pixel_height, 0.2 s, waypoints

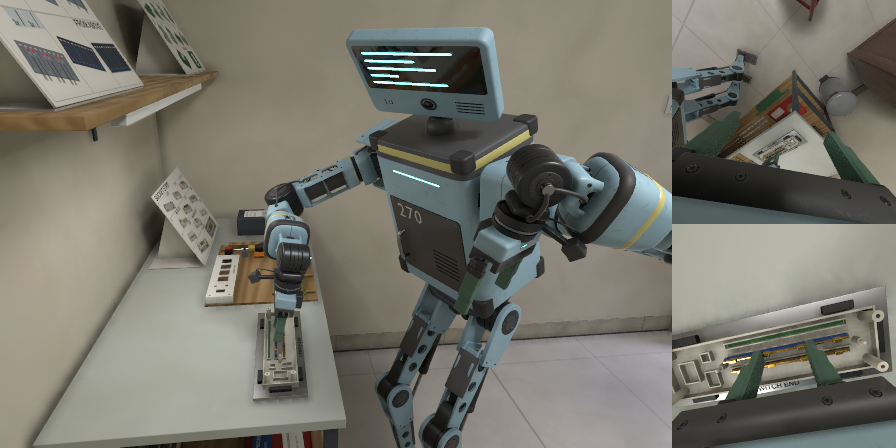R -140 671 1001, -20 98 -4, -13 1 99, 54. L 241 352 639, -17 97 19, -74 0 -67, 110. Base. Camera 715, 1 35 94, 100 -2 0

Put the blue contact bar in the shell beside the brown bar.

R278330040500500500490 L483291363 B500500500
